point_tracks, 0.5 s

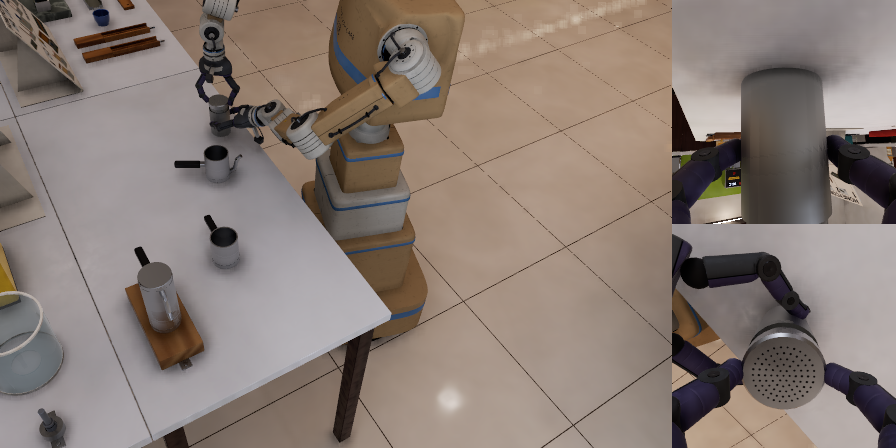R -348 -368 1767, -7 67 74, -99 -13 2, 53, tips 0 -35 146, 0 34 146. L -347 -321 1813, -78 -8 62, -53 60 -60, 52, tips 0 35 146, 0 -34 146. Base. Camera 1965, 7 -67 -74
0: (214.3, 63.4, 1.678)
1: (229.6, 100.1, 1.766)
2: (205.3, 97.0, 1.768)
3: (0.000, -0.035, 0.146)
4: (0.000, 0.034, 0.146)
10: (247.8, 115.9, 1.738)
11: (212.7, 123.2, 1.791)
12: (228.2, 111.5, 1.834)
13: (0.000, 0.035, 0.146)
14: (0.000, -0.034, 0.146)
base: (0.000, 0.000, 0.000)

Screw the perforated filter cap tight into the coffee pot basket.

0: (214.4, 64.6, 1.680)
1: (227.1, 100.9, 1.769)
2: (207.9, 98.4, 1.770)
3: (0.000, -0.017, 0.142)
4: (0.000, 0.009, 0.140)
10: (247.9, 116.2, 1.739)
11: (214.5, 122.4, 1.797)
12: (226.9, 113.1, 1.831)
13: (0.000, 0.007, 0.137)
14: (0.000, 0.008, 0.129)
